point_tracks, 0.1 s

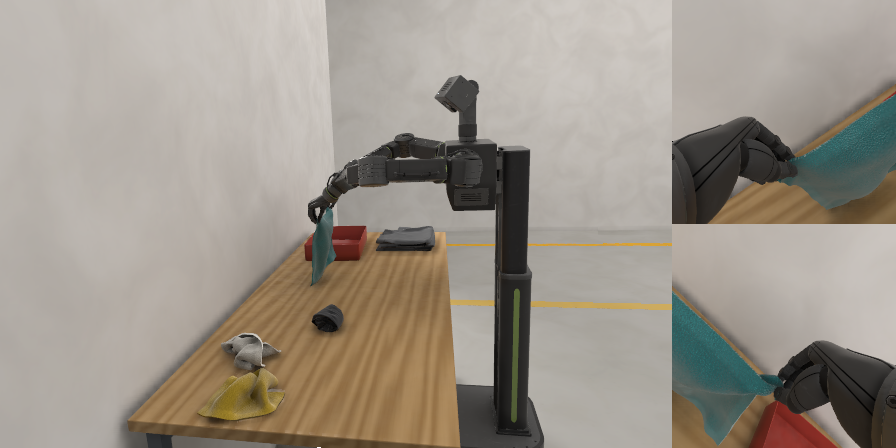R -30 -68 2119, -9 97 24, -99 -12 10, 0, tips 11 35 102, 18 48 105, 3 47 104, -10 43 102, -24 45 92. L -74 -17 1905, -4 89 45, 97 14 -20, 0, tips 13 -33 106, 19 -45 106, 4 -43 107, -10 -39 102, -23 -40 92. Base. Camera 676, -6 -97 -22
0: (330.6, 179.8, 2.091)
1: (330.4, 207.5, 2.118)
2: (325.8, 206.9, 2.120)
3: (0.011, 0.035, 0.102)
4: (0.018, 0.048, 0.105)
5: (0.003, 0.047, 0.104)
6: (-0.010, 0.043, 0.102)
7: (-0.024, 0.045, 0.092)
10: (316.8, 190.1, 1.851)
11: (318.5, 219.0, 1.903)
12: (313.5, 218.3, 1.907)
13: (0.013, -0.033, 0.106)
14: (0.019, -0.045, 0.106)
15: (0.004, -0.043, 0.107)
16: (-0.010, -0.039, 0.102)
17: (-0.023, -0.040, 0.092)
base: (0.000, 0.000, 0.000)

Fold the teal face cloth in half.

0: (333.8, 185.0, 2.096)
1: (333.0, 212.6, 2.123)
2: (328.3, 211.9, 2.125)
3: (0.014, 0.045, 0.099)
4: (0.017, 0.040, 0.102)
5: (0.004, 0.046, 0.104)
10: (320.1, 196.0, 1.855)
11: (321.2, 224.6, 1.907)
12: (316.3, 223.8, 1.911)
13: (0.015, -0.053, 0.098)
14: (0.017, -0.034, 0.102)
15: (0.004, -0.036, 0.104)
